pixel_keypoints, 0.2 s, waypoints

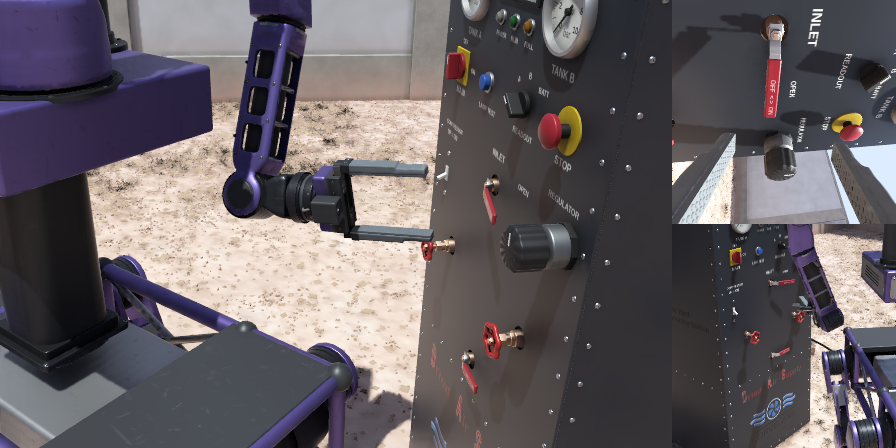R 106 -25 845, 92 6 -39, -14 -87 -47, 80. Camera 1056, 3 -91 -42

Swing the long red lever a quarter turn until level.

R482460502571517501563412501
